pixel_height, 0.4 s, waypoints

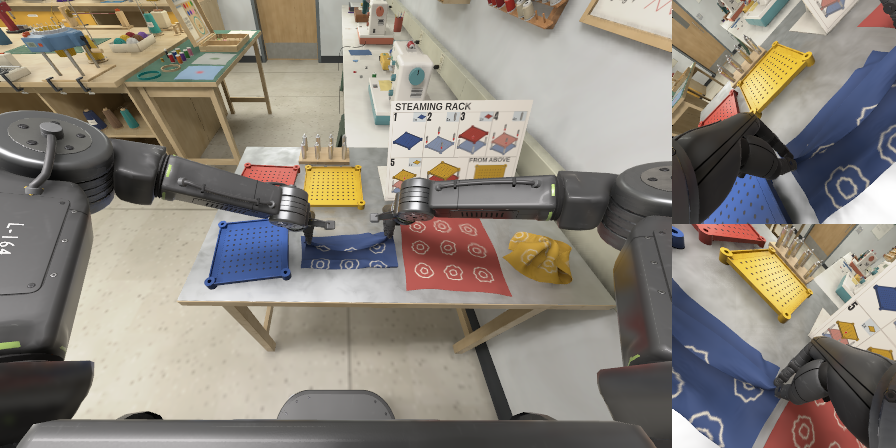R 139 509 391, 1 99 -16, -5 16 99, 0, tips 7 33 105, 15 41 105, 5 38 53, -8 36 47, -18 35 43. L -72 514 376, -1 99 -16, -5 -16 -99, 0, tips 13 -33 105, 14 -43 106, 5 -38 52, -9 -36 47, -18 -35 43. Base. Head 0 50. Camera 566, 0 77 64, 100 0 0

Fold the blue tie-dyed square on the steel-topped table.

R384233033501500500501t507515495i502487495m500500500r500500499l501499501 L309238032501500500501t501485494i503514494m500500500r500500500l501501501 B500500500
